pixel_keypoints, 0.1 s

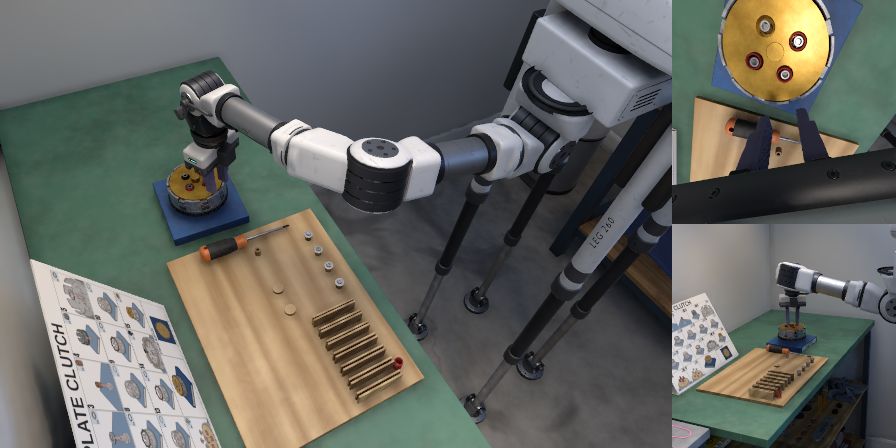R -247 -88 1078, -8 62 78, 48 -66 57, 28. Base. Camera 933, 7 -62 -78

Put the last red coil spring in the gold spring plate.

R394392480390465483408447480 B500500500
